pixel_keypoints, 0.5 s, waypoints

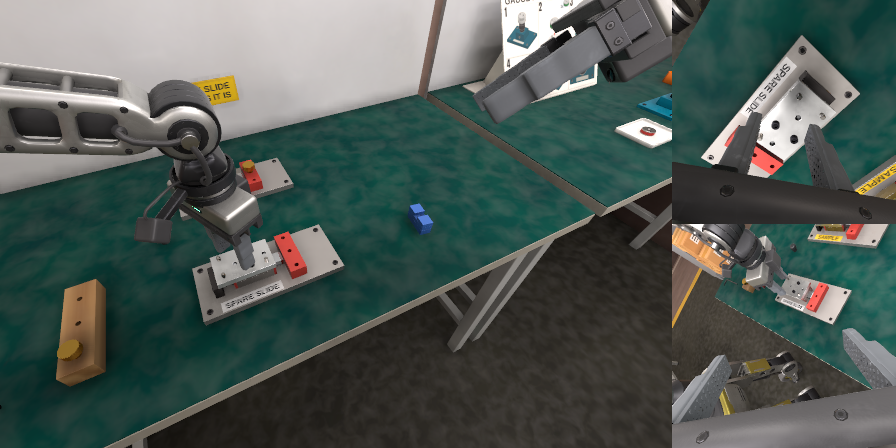R 145 -114 290, -74 47 48, 31 -39 87, 110. L -149 40 465, 0 68 73, -81 -43 40, 44. Base. Camera 1285, 0 -69 -73

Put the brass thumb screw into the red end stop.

R815153497 L297484415312584391362568472 B500500500
